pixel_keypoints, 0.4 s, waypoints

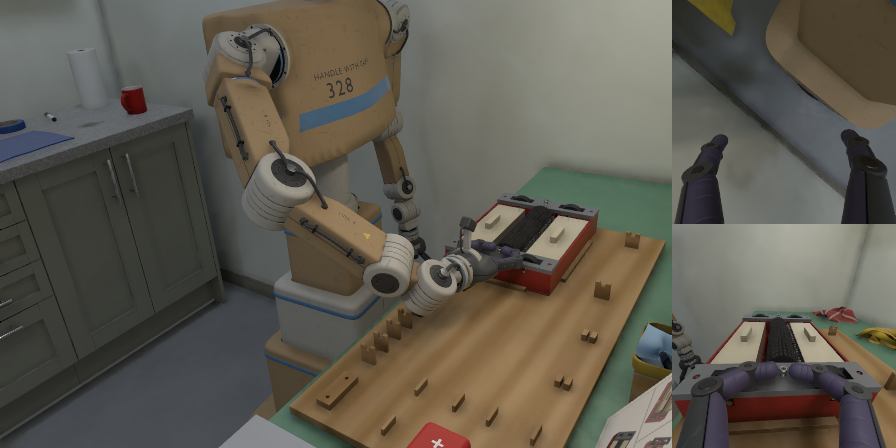R 300 43 1034, 68 -23 70, 73 23 -64, 9, tips 0 -14 130, 0 12 131. L 245 173 1778, 16 91 38, -98 19 -4, 126, tips 0 75 146, 0 -74 147. Base. Camera 1409, -9 -90 -43

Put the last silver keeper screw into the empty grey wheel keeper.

R629561500654529502672538498t500496500i500503500 L573530500t500500500i500500500 B500500500
